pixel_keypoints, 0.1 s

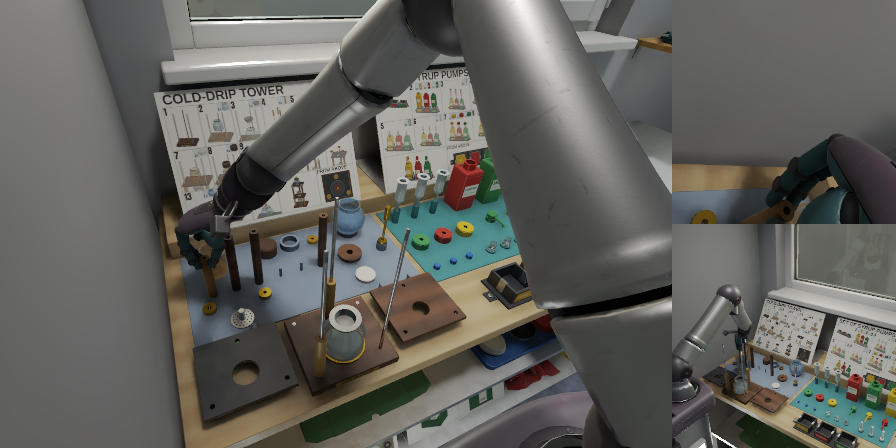R -241 68 665, -9 77 63, -98 -17 7, 8, tips 15 35 124, 24 56 125, 5 60 125, -9 40 61, -20 38 55. Base. Camera 1383, 6 -78 -63

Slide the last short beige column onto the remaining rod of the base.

R359476500374555501364552500t502516494i498491496m500493497r500500500l500500500 B500500500
